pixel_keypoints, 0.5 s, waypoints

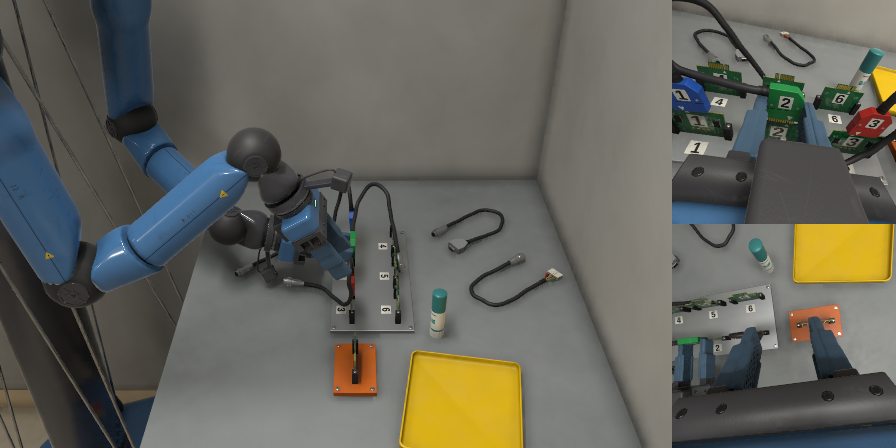R 6 51 1076, 53 66 53, 1 62 -78, 50. L 19 44 1310, 98 18 11, -2 59 -80, 35. Base. Camera 873, -2 -82 -58

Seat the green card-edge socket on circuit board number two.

R459470500 L449521503510548518509538496 B500500500
